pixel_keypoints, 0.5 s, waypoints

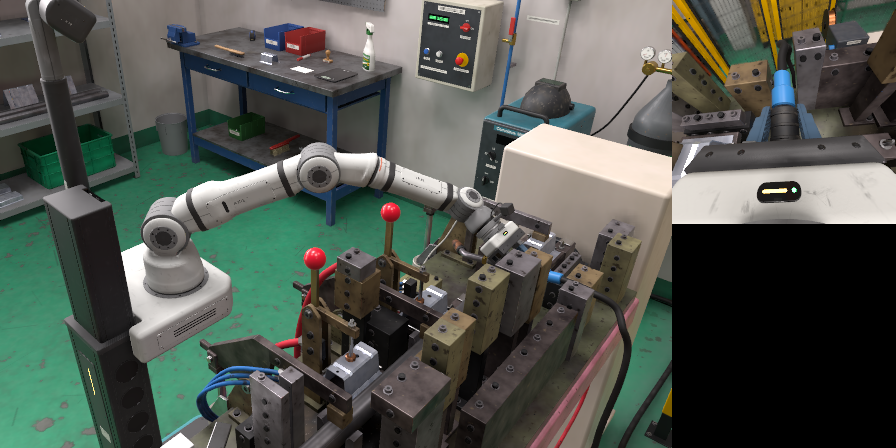R 467 111 1422, 67 71 -21, -65 43 -63, 37. Base. Camera 1933, 2 -86 -51

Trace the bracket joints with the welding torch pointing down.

R656547520690602520686608536 B500500500
